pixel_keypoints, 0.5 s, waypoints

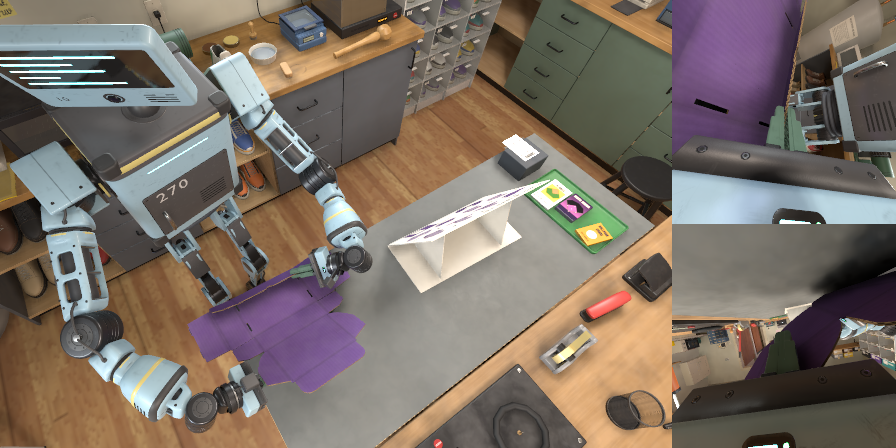R -138 373 969, 78 -24 58, -55 -70 46, 0. L -126 151 1169, -91 23 33, -32 -92 -23, 3. Base. Camera 1114, 1 -54 -84

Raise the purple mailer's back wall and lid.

R390719495435689498431679498 L492562494457575502460579501 B500500500
